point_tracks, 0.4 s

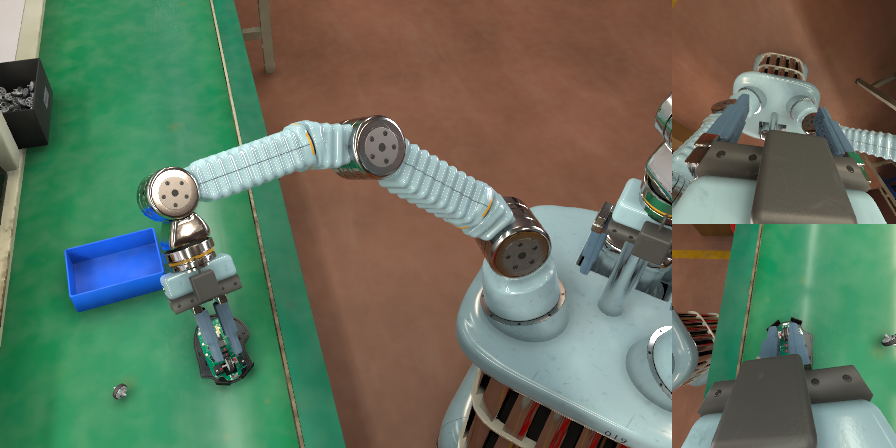R -152 171 927, 32 94 13, -88 35 -32, 16. L 348 64 789, 1 68 73, -85 -38 37, 94. Camera 833, -1 -68 -73
0: (193.9, 266.0, 0.911)
1: (236.6, 341.7, 0.933)
2: (212.1, 352.4, 0.922)
10: (668.6, 205.3, 0.701)
11: (584.8, 257.9, 0.810)
12: (683.3, 298.0, 0.768)

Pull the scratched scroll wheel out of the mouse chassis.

0: (195.3, 270.8, 0.916)
1: (237.6, 346.1, 0.938)
2: (213.2, 356.7, 0.926)
10: (669.0, 205.2, 0.701)
11: (585.0, 257.7, 0.810)
12: (683.4, 298.0, 0.768)
